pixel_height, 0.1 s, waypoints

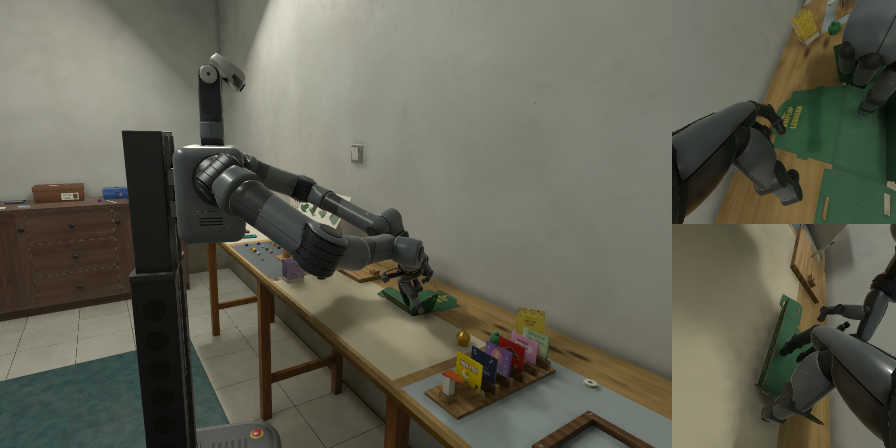R 248 490 1117, 40 92 -3, -14 10 99, 53, tips 17 -1 124, 28 93 126, 6 44 65, -13 41 58. L 275 472 1282, -2 100 0, -94 -2 34, 36, tips 18 -10 114, 27 -81 113, 6 -44 75, -13 -40 67. Base. Camera 518, 0 21 98, 100 -2 0

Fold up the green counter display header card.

R414307016496501500486t500507501i500496501m500500500r500500500 L416280041501493500497t500497496i500502496m500500500r500500499 B500500500
